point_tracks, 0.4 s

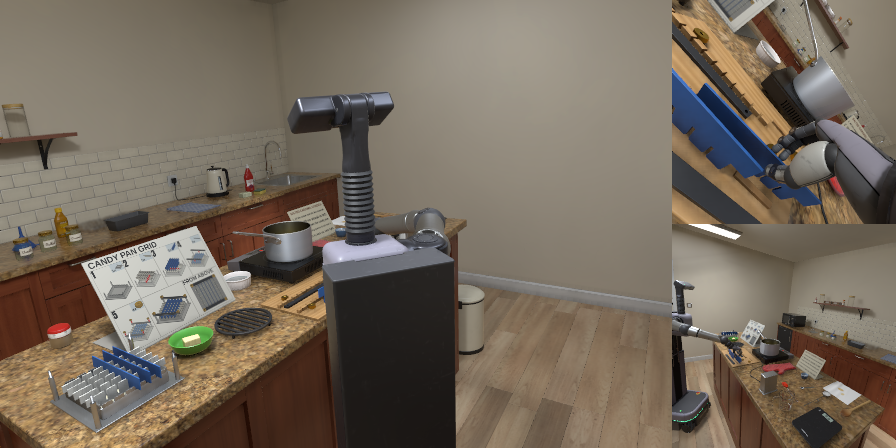R 54 159 1699, -4 94 33, -81 -22 54, 14, tips 12 26 105, 20 53 105, 5 53 105, -8 34 55. Base. Camera 657, -8 -96 -26
0: (351.2, 235.8, 1.659)
1: (353.6, 267.4, 1.689)
2: (345.8, 264.9, 1.708)
3: (0.012, 0.026, 0.105)
4: (0.020, 0.053, 0.105)
5: (0.005, 0.053, 0.105)
6: (-0.008, 0.034, 0.055)
base: (0.000, 0.000, 0.000)

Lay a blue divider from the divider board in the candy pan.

0: (351.3, 235.8, 1.659)
1: (352.0, 266.8, 1.693)
2: (347.5, 265.4, 1.704)
3: (0.012, 0.035, 0.104)
4: (0.020, 0.044, 0.105)
5: (0.005, 0.046, 0.105)
